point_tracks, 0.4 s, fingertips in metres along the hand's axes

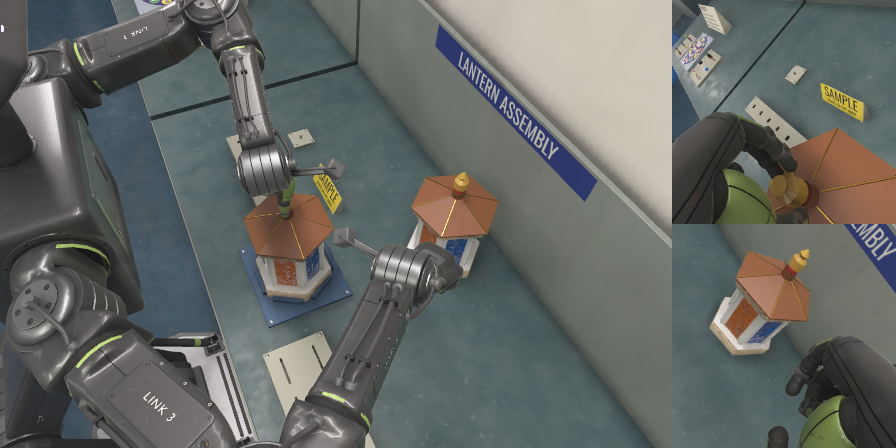R 131 106 826, 0 61 80, 60 -64 49, 17, tips 17 24 106, 17 69 108, 6 43 74, -10 40 66, -21 39 59. L -94 -41 939, 0 61 79, 8 79 -60, 32, tips 15 -24 124, 24 -70 125, 7 -71 125, -10 -40 66, -21 -39 60. Base. Camera 1731, 0 -61 -80
0: (426.4, 246.1, 0.731)
1: (409.8, 296.5, 0.817)
2: (421.6, 280.5, 0.835)
3 thumb: (0.017, 0.024, 0.106)
4 index: (0.017, 0.069, 0.108)
5 middle: (0.006, 0.043, 0.074)
6 ring: (-0.010, 0.040, 0.066)
7 little: (-0.021, 0.039, 0.059)
10: (278.1, 154.2, 0.844)
11: (284.4, 211.7, 0.923)
12: (283.8, 190.2, 0.955)
13 thumb: (0.015, -0.024, 0.124)
14 index: (0.024, -0.070, 0.125)
15 middle: (0.007, -0.071, 0.125)
16 ring: (-0.010, -0.040, 0.066)
17 little: (-0.021, -0.039, 0.060)
base: (0.000, 0.000, 0.000)

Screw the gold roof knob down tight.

0: (425.8, 246.5, 0.730)
1: (409.3, 296.9, 0.816)
2: (421.2, 280.8, 0.834)
3 thumb: (0.016, 0.024, 0.106)
4 index: (0.017, 0.070, 0.108)
5 middle: (0.007, 0.043, 0.074)
6 ring: (-0.010, 0.040, 0.065)
10: (278.1, 154.7, 0.843)
11: (284.1, 210.2, 0.926)
12: (283.8, 192.3, 0.952)
13 thumb: (0.015, -0.029, 0.124)
14 index: (0.024, -0.066, 0.125)
15 middle: (0.007, -0.066, 0.125)
